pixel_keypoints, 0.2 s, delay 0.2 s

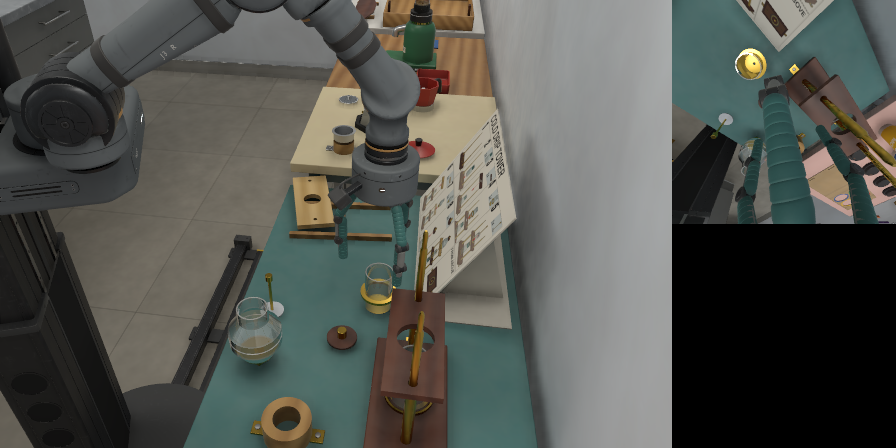R 74 57 944, 0 80 60, 99 9 -13, 109. Base. Camera 1564, 0 -80 -60

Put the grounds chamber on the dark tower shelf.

R545455597515531589569540594 B500500500
